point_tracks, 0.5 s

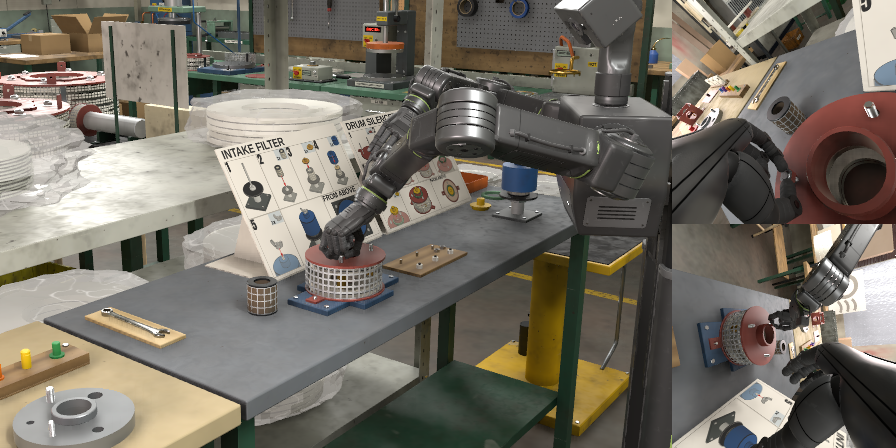R 106 -139 1850, -53 76 37, -27 27 -93, 72, tips 13 -3 104, 18 82 105, 4 81 105, -11 82 102, -23 82 89. L 10 70 1641, -1 96 28, 93 -10 36, 3, tips 14 -28 90, 16 -49 92, 5 -37 54, -8 -36 48, -18 -34 44. Base. Camera 614, 1 -96 -28
0: (415.2, 113.8, 1.805)
1: (388.6, 154.7, 1.892)
2: (379.3, 163.2, 1.807)
3: (0.013, -0.003, 0.104)
4: (0.018, 0.082, 0.105)
5: (0.004, 0.081, 0.105)
6: (-0.011, 0.082, 0.102)
7: (-0.023, 0.082, 0.089)
10: (340.9, 199.2, 1.607)
11: (345.7, 259.1, 1.645)
12: (334.7, 260.4, 1.637)
13: (0.014, -0.028, 0.090)
14: (0.016, -0.049, 0.092)
15: (0.005, -0.037, 0.054)
16: (-0.008, -0.036, 0.048)
17: (-0.018, -0.034, 0.044)
base: (0.000, 0.000, 0.000)

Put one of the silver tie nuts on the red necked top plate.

0: (415.1, 113.8, 1.805)
1: (388.5, 154.7, 1.892)
2: (379.3, 163.2, 1.807)
3: (0.013, -0.004, 0.104)
4: (0.018, 0.082, 0.104)
5: (0.004, 0.082, 0.105)
6: (-0.010, 0.081, 0.102)
10: (340.2, 200.9, 1.608)
11: (345.0, 261.4, 1.641)
12: (334.3, 261.3, 1.642)
13: (0.015, -0.035, 0.087)
14: (0.017, -0.040, 0.087)
15: (0.005, -0.038, 0.053)
17: (-0.018, -0.035, 0.043)
